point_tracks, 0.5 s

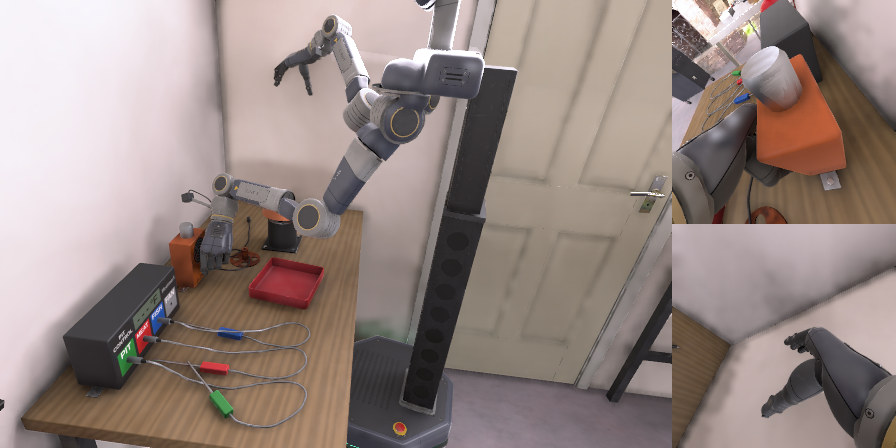R -142 -459 1262, -16 67 72, -95 -30 7, 96, tips 15 -12 123, 21 106 124, 4 106 125, -13 107 122, -28 104 102. L -350 129 1030, -22 88 42, -8 -44 89, 5, tips 17 -33 106, 18 -59 107, 7 -45 63, -10 -43 56, -22 -41 51. Base. Camera 629, 7 -89 -45
0: (295.6, 50.2, 1.175)
1: (308.9, 90.9, 1.258)
2: (276.2, 81.3, 1.266)
3: (0.015, -0.012, 0.123)
4: (0.021, 0.106, 0.124)
5: (0.004, 0.106, 0.125)
6: (-0.013, 0.107, 0.122)
7: (-0.028, 0.104, 0.102)
10: (210.6, 231.8, 0.980)
11: (208.1, 267.5, 1.041)
12: (206.1, 272.5, 1.019)
13: (0.017, -0.033, 0.106)
14: (0.018, -0.059, 0.107)
15: (0.007, -0.045, 0.063)
16: (-0.010, -0.043, 0.056)
17: (-0.022, -0.041, 0.051)
base: (0.000, 0.000, 0.000)

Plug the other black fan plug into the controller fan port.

0: (295.4, 50.2, 1.175)
1: (308.7, 90.9, 1.258)
2: (276.1, 81.3, 1.266)
10: (213.1, 228.9, 0.974)
11: (210.7, 264.4, 1.038)
12: (208.2, 270.6, 1.011)
13: (0.017, -0.029, 0.106)
14: (0.018, -0.066, 0.107)
15: (0.007, -0.043, 0.072)
16: (-0.010, -0.040, 0.062)
17: (-0.021, -0.039, 0.056)
